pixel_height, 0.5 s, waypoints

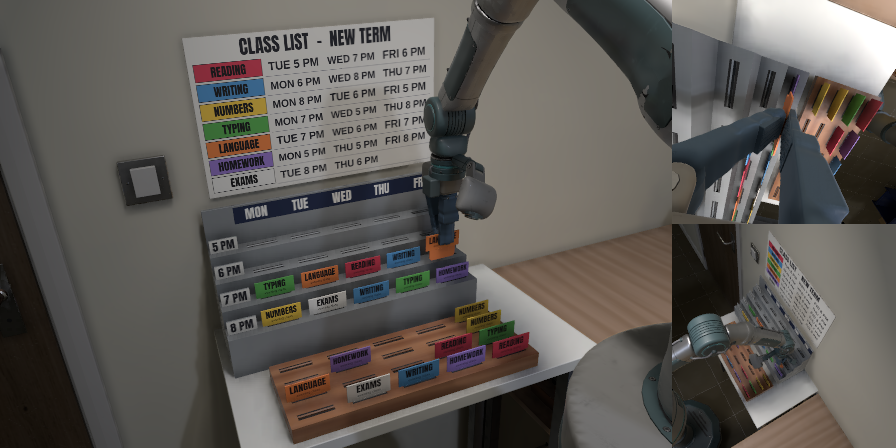R 192 437 938, -1 100 3, 35 3 -94, 1. Camera 591, -3 39 92, 100 7 0

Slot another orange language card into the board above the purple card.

R445232147501500500499
